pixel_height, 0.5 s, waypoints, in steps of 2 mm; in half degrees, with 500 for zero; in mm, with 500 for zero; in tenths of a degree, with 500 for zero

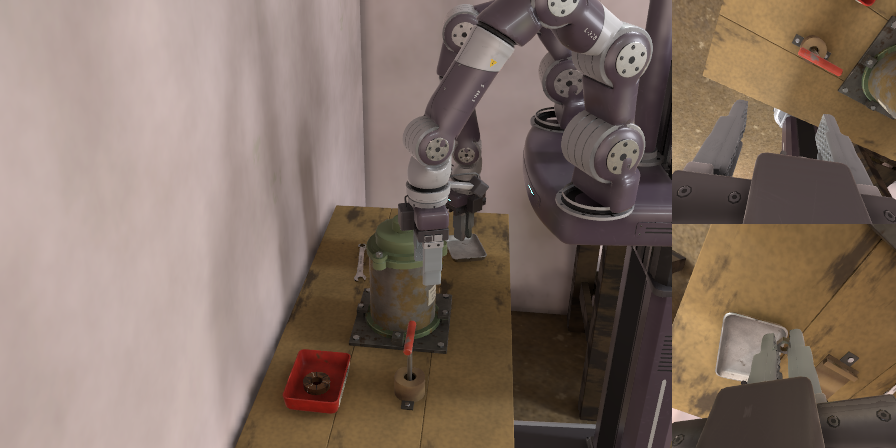R 269 885 1527, 0 100 1, -83 0 -55, 12. L 123 653 1024, 1 100 0, -9 0 100, 66. Base. Camera 1728, -2 48 87, 100 5 0

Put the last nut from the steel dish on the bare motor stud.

R455219462499427499488 L426264538500500500500 B500500500
